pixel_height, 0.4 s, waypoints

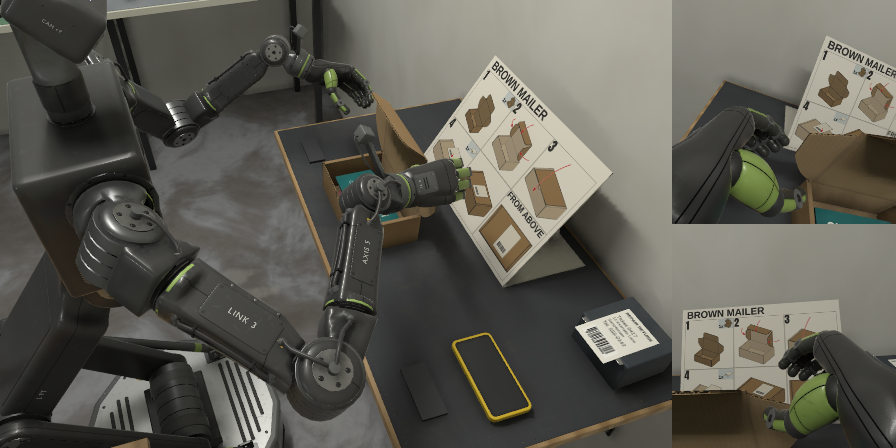R 189 682 798, 25 64 73, 94 -35 -2, 47, tips 15 18 125, 21 81 125, 4 79 125, -12 81 122, -28 83 109. L 50 734 1107, 51 53 -68, -79 -2 -61, 52, tips 15 -13 125, 21 -80 125, 4 -80 126, -13 -81 122, -27 -83 109. Base. Camera 897, 0 71 70, 100 0 0

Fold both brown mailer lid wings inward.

R436185182518507528504t500495500i501500500m500501500r500500500l500500500 L377107163501492500501t500500499i500500500m500500500r500500500l500499499 B500500500
